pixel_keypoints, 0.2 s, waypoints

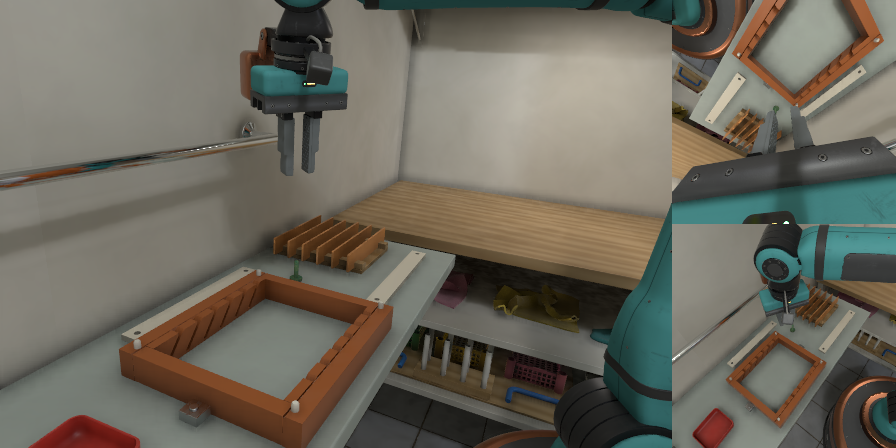R -50 -79 589, -7 89 45, -86 18 -48, 20. Camera 345, 6 -95 -30

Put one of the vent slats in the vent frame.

R485310602495430601469434616
